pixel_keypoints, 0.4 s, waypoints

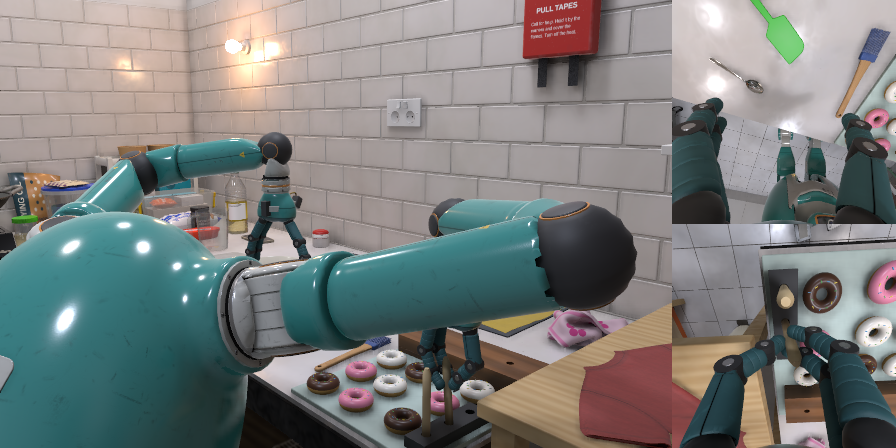R 169 229 857, 1 98 20, -64 -14 76, 0, tips 0 -6 144, 12 11 146, -12 4 145. L -122 78 1239, 2 98 19, 82 9 -56, 126, tips 0 75 145, 12 -74 147, -12 -74 147. Base. Camera 1246, -2 -98 -19

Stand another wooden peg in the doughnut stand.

R616613498621733496607725500t500505498i500495498m500498499 B500500500
